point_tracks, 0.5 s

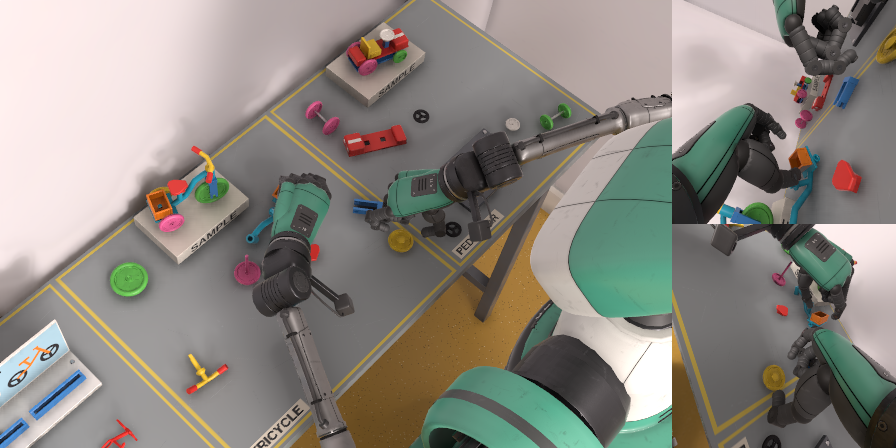R 106 14 1453, -6 51 86, -99 -11 0, 31, tips 16 15 107, 16 78 107, 6 43 74, -10 41 66, -22 39 60. L -58 -40 1443, -27 -25 93, -52 85 8, 30, tips 15 -16 124, 15 -78 126, 7 -44 74, -10 -40 66, -22 -40 59. Base. Camera 1277, 6 -51 -86
0: (413.5, 190.1, 1.351)
1: (419.7, 234.1, 1.454)
2: (387.1, 230.7, 1.453)
3: (0.016, 0.015, 0.107)
4: (0.016, 0.078, 0.107)
5: (0.006, 0.043, 0.074)
6: (-0.010, 0.041, 0.066)
7: (-0.022, 0.039, 0.060)
10: (316.2, 216.1, 1.331)
11: (288.5, 210.9, 1.445)
12: (305.2, 183.0, 1.441)
13: (0.015, -0.016, 0.124)
14: (0.015, -0.078, 0.126)
15: (0.007, -0.044, 0.074)
16: (-0.010, -0.040, 0.066)
17: (-0.022, -0.040, 0.059)
base: (0.000, 0.000, 0.000)

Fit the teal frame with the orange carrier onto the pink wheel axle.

0: (412.2, 193.7, 1.360)
1: (418.8, 237.0, 1.462)
2: (386.4, 233.6, 1.462)
3: (0.015, 0.015, 0.107)
6: (-0.010, 0.041, 0.067)
7: (-0.021, 0.040, 0.060)
10: (315.1, 217.6, 1.339)
11: (288.6, 210.7, 1.452)
12: (303.3, 186.3, 1.449)
13: (0.015, -0.021, 0.124)
14: (0.015, -0.073, 0.126)
16: (-0.010, -0.040, 0.065)
17: (-0.021, -0.040, 0.059)
